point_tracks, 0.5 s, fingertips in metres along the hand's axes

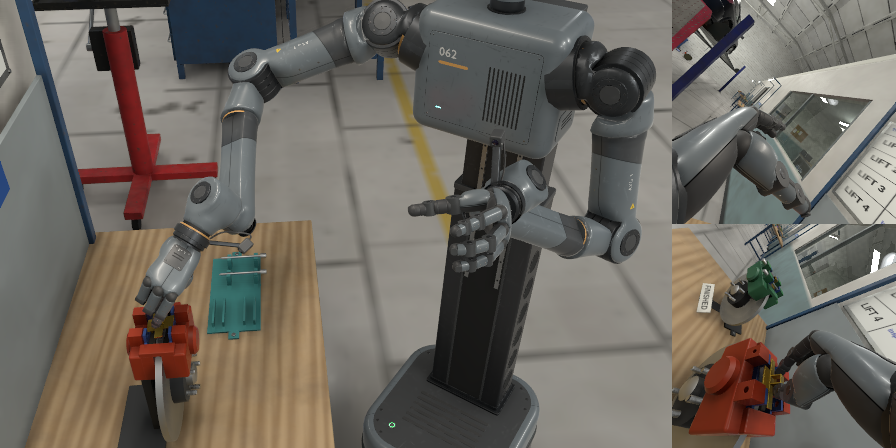R -313 158 1190, -48 75 46, -19 42 -89, 1, tips 16 34 124, 25 59 125, 6 44 67, -13 42 60. L 132 0 888, -94 18 -30, -34 -33 88, 96, tips 17 13 122, 29 -106 123, 6 -107 125, -18 -107 121. Camera 1121, 0 -80 -60
0: (181.5, 264.3, 1.135)
1: (158.0, 310.5, 1.200)
2: (152.8, 317.1, 1.181)
3 thumb: (0.016, 0.034, 0.124)
4 index: (0.025, 0.059, 0.125)
5 middle: (0.006, 0.044, 0.067)
6 ring: (-0.013, 0.042, 0.060)
10: (515.9, 206.8, 0.924)
11: (416.8, 209.3, 0.939)
12: (459.2, 238.5, 0.837)
13 thumb: (0.017, 0.013, 0.122)
14 index: (0.029, -0.106, 0.123)
15 middle: (0.006, -0.107, 0.125)
16 ring: (-0.018, -0.107, 0.121)

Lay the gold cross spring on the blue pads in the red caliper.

0: (182.8, 267.9, 1.139)
1: (159.1, 313.9, 1.203)
2: (154.2, 320.2, 1.184)
3 thumb: (0.017, 0.038, 0.123)
4 index: (0.025, 0.055, 0.124)
6 ring: (-0.014, 0.042, 0.060)
10: (516.0, 206.7, 0.924)
11: (416.9, 209.3, 0.939)
12: (459.4, 238.4, 0.837)
